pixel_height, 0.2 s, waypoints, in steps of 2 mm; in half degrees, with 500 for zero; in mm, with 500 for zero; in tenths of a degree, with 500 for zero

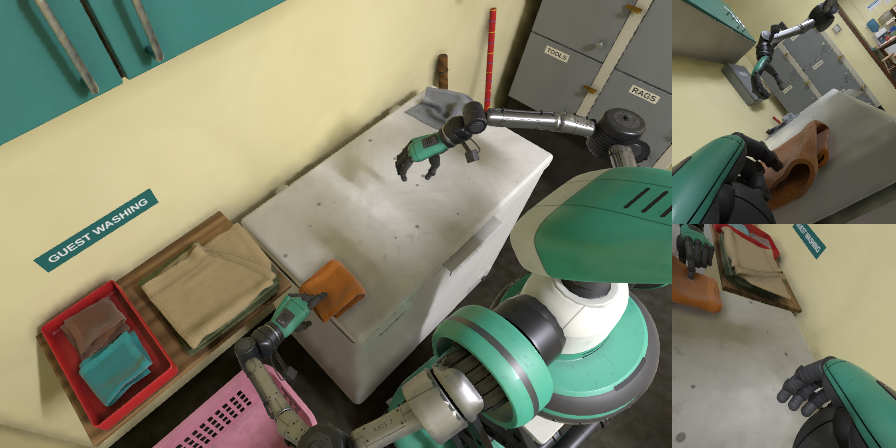R 183 906 770, -8 100 0, -100 -8 -4, 49, tips 15 15 124, 21 79 125, 4 79 125, -13 80 121, -28 81 109. L -96 1058 449, 42 77 47, -50 63 -59, 53, tips 15 0 125, 15 -93 125, 6 -44 74, -10 -40 66, -22 -39 60. Base. Camera 1906, -3 83 56, 100 4 0

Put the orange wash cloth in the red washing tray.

R415175500500500500501t500501500i500500500m500500500r500500500l500500500 L315307427500500500499t500500500i500502500m500500499r500500500l501501499 B500500500
